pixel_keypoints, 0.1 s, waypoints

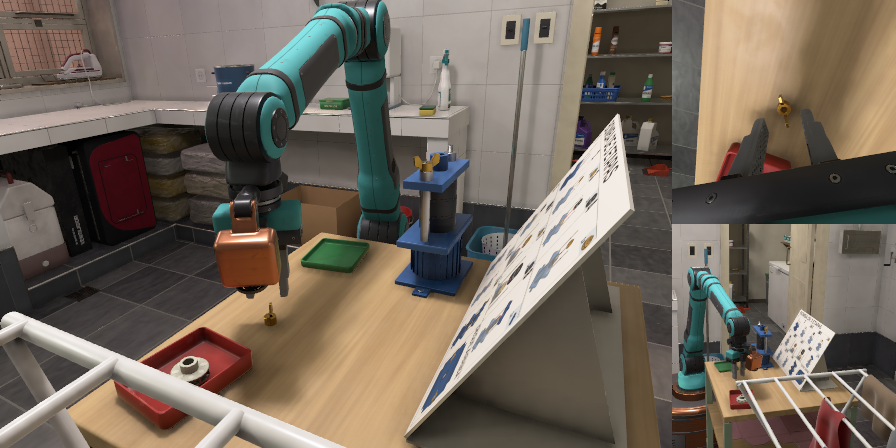R -97 89 643, 5 93 36, 100 -5 0, 36. Camera 1170, -5 -93 -36

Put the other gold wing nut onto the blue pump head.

R422484506412603506451600505
